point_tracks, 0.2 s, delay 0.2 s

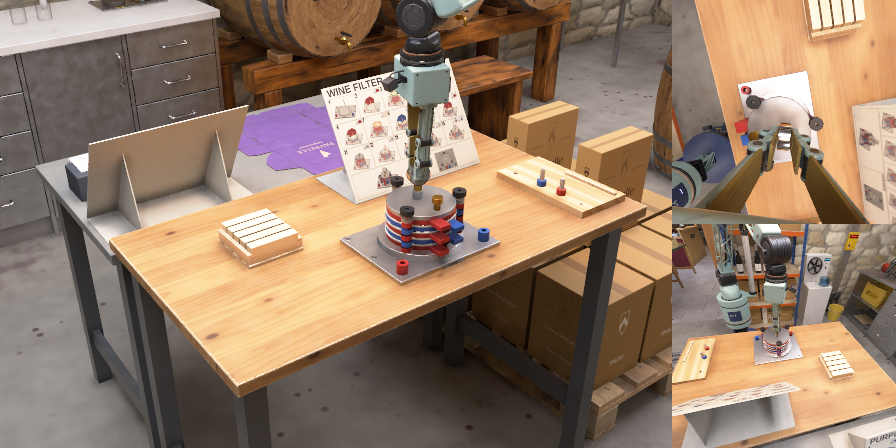R 181 -125 1722, 2 87 48, -27 -46 85, 23. Camera 899, -2 -87 -48
0: (419.0, 114.7, 1.664)
1: (421.1, 170.2, 1.703)
2: (414.0, 162.2, 1.740)

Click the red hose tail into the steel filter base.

0: (419.5, 114.3, 1.663)
1: (422.6, 171.4, 1.695)
2: (413.3, 160.5, 1.746)
